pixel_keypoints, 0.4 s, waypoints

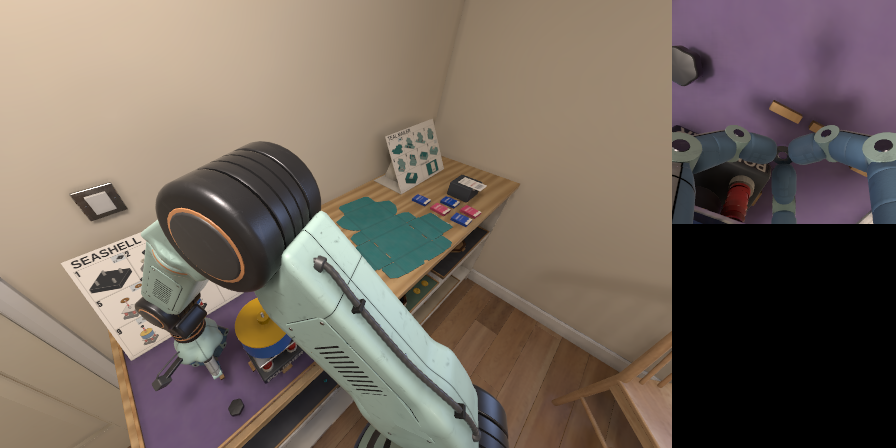R -295 330 606, 0 77 63, -65 -48 59, 12, tips 0 -15 132, 11 6 132, -13 7 133. Base. Camera 1570, 0 -77 -64

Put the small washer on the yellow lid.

R366609393386662411383653402t500505497i494498496m507495495
